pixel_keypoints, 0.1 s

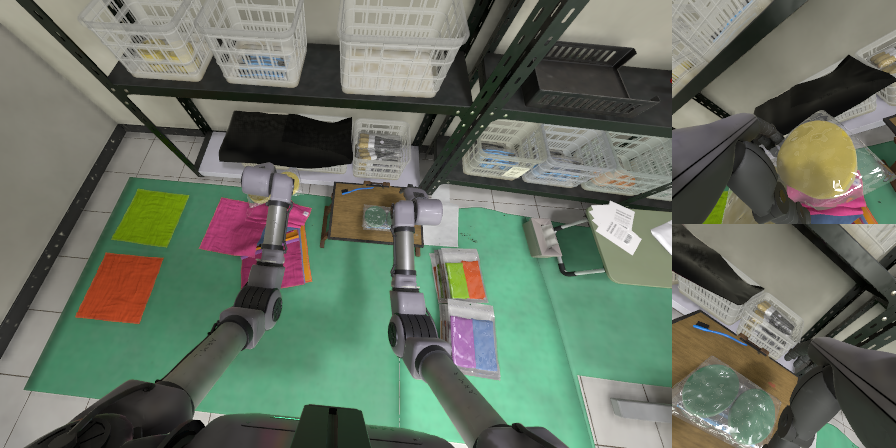R 252 -61 838, 1 36 93, 14 -92 35, 96, tips 15 -20 119, 27 113 120, 5 114 121, -17 114 117, -41 109 98. L -221 -140 810, 0 36 93, 26 90 -35, 74, tips 15 2 124, 24 -87 125, 5 -87 125, -14 -83 122, -36 -83 109. Base. Camera 1125, -1 -36 -93

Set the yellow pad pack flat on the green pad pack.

R580452498568496498569455498t500500500i500500500m500500500r500501500l501499501 L432412501443456504439429498t500493500i500503500m500500500r500502500l500501500 B491456449
